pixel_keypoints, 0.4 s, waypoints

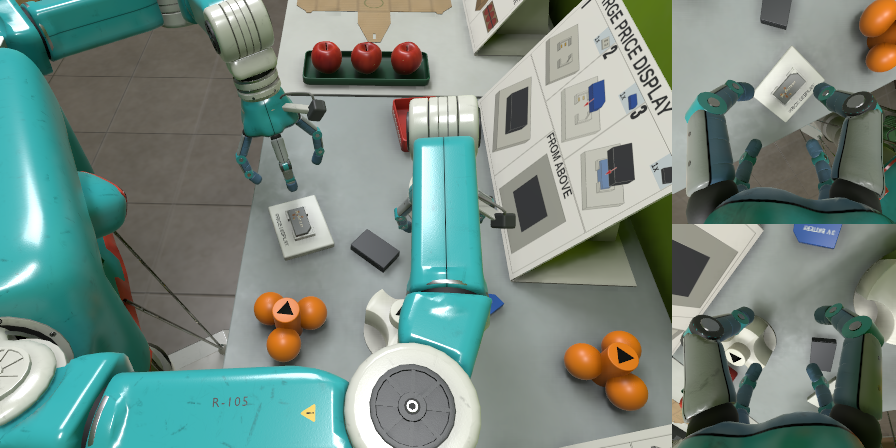R 153 -3 695, 19 45 87, -98 12 15, 80, tips 0 -47 123, 47 0 123, 0 47 123, -46 0 123. L -76 -87 742, 21 73 65, 25 60 -76, 80, tips 0 46 124, 46 0 123, 0 -46 123, -46 0 123. Camera 667, -1 -59 -81

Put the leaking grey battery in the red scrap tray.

R652512481678534497622589473t500500501i500500500m500500500r499500500 L446356539468485521454439525t500500500i500500501m500500501r500500501
